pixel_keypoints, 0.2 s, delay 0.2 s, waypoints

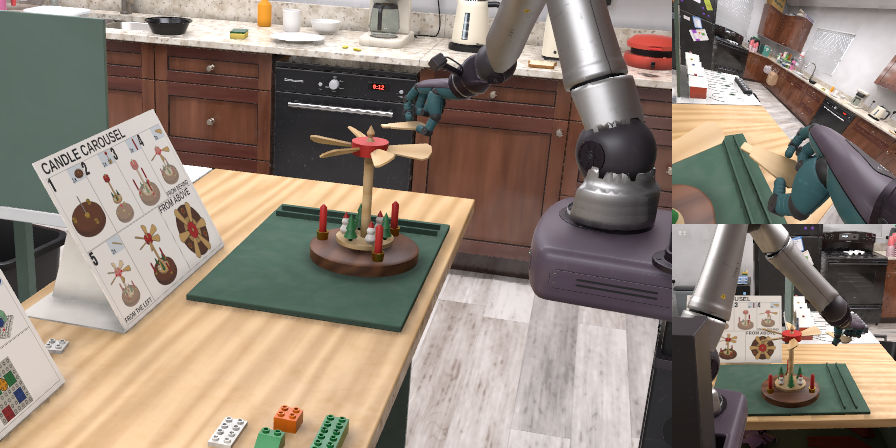R 153 -192 1932, -40 82 40, -40 -56 73, 19, tips 17 22 107, 17 69 108, 7 45 63, -10 42 56, -22 42 51. Base. Camera 689, 4 -94 -33

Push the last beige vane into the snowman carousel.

R612279478585360486579349478t500509496i502488495m500500500r500500501l501499501 B500500500
